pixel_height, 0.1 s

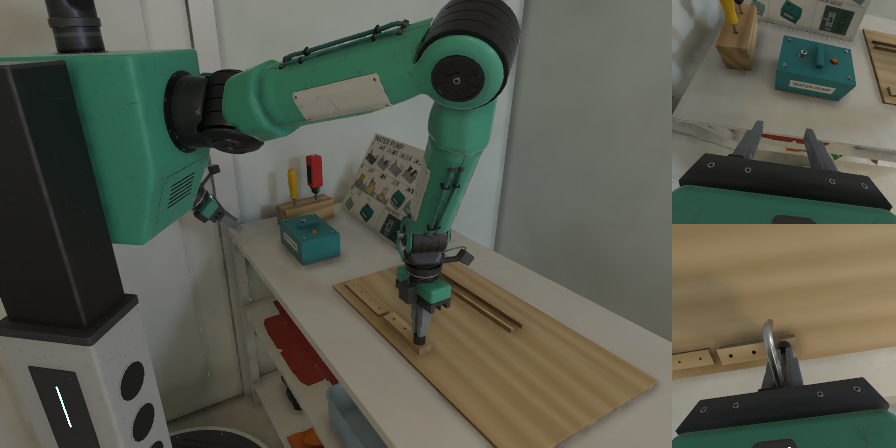R 152 552 739, 0 100 0, 47 0 -88, 6. L -304 501 1180, 62 72 32, 45 1 -89, 60. Base. Camera 610, -1 40 92, 100 3 0

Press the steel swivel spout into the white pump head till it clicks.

R419326060500500500494 L234223109 B500500500
